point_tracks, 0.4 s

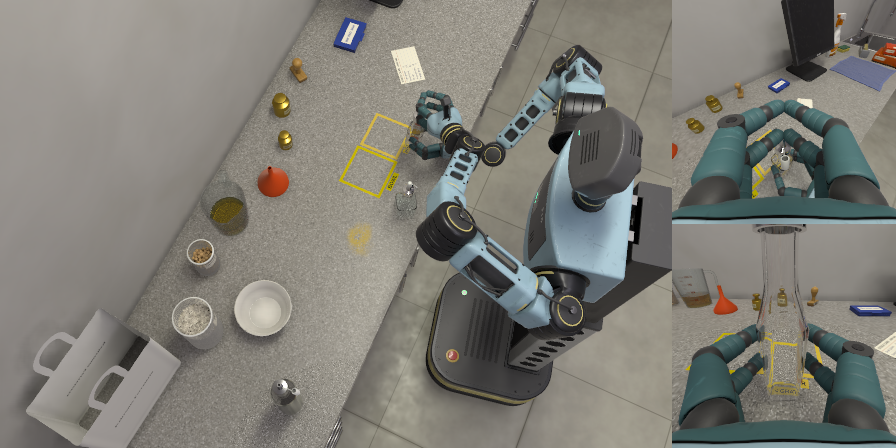R 229 -253 1896, -93 -27 23, 34 -88 34, 38, tips 19 -28 130, 19 25 131, -19 26 131, -19 -28 131. L 231 -310 1693, -32 -67 66, 93 -34 12, 0, tips 19 7 130, 19 -7 131, -19 -7 130, -19 6 130. Camera 2669, -2 -37 -93
0: (457.0, 144.2, 1.868)
1: (412.6, 142.3, 1.886)
2: (418.7, 125.4, 1.906)
3: (0.019, -0.028, 0.130)
4: (0.019, 0.025, 0.131)
5: (-0.019, 0.026, 0.131)
6: (-0.019, -0.028, 0.131)
10: (447.1, 127.9, 1.613)
11: (430.1, 99.2, 1.694)
12: (422.8, 101.7, 1.692)
13: (0.019, 0.007, 0.130)
14: (0.019, -0.007, 0.131)
15: (-0.019, -0.007, 0.130)
16: (-0.019, 0.006, 0.130)

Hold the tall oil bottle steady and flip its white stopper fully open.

0: (450.5, 104.5, 1.891)
1: (407.6, 110.8, 1.898)
2: (408.1, 97.8, 1.914)
3: (0.019, -0.004, 0.121)
4: (0.019, -0.013, 0.111)
5: (-0.019, -0.014, 0.110)
6: (-0.019, 0.013, 0.111)
10: (447.3, 128.0, 1.613)
11: (430.2, 99.3, 1.694)
12: (422.9, 101.7, 1.692)
13: (0.019, 0.005, 0.130)
14: (0.019, -0.003, 0.129)
15: (-0.019, -0.005, 0.129)
16: (-0.019, 0.004, 0.129)
